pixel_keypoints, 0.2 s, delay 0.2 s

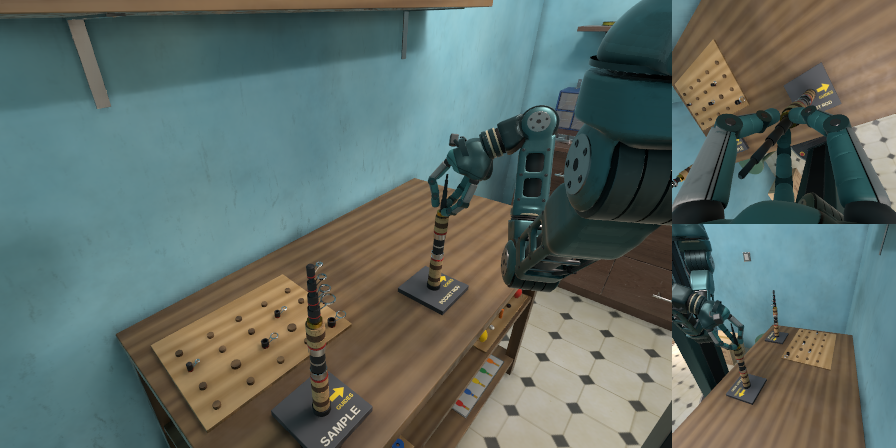R 242 -43 829, -35 76 55, 89 45 -6, 16, tips 0 -15 151, 14 8 152, -16 9 152. Base. Camera 625, -3 -87 -49

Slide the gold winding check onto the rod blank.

R634406503599468502610477503t500501499i498499499m502498499 B500500500
